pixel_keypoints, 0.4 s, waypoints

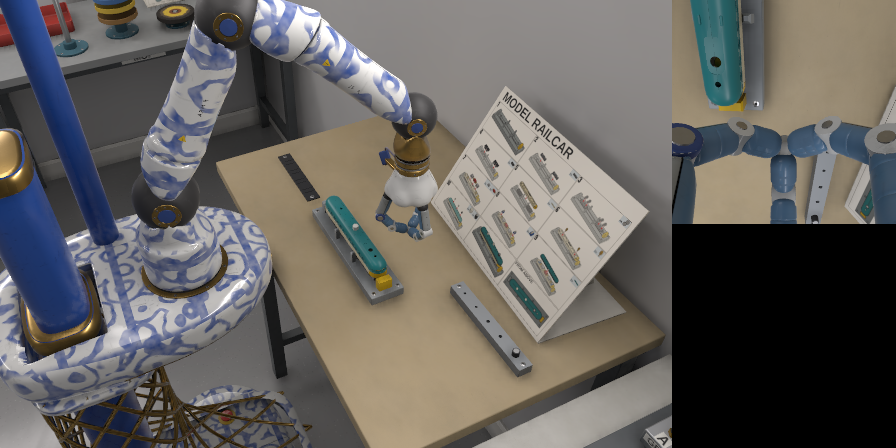R 136 14 1204, 5 74 67, 100 0 -7, 7, tips 0 -11 132, 10 6 132, -10 5 132. Base. Camera 950, -3 -74 -67

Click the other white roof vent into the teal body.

R520395570516470564526466569t500509493i486493489m514492489 B500500500
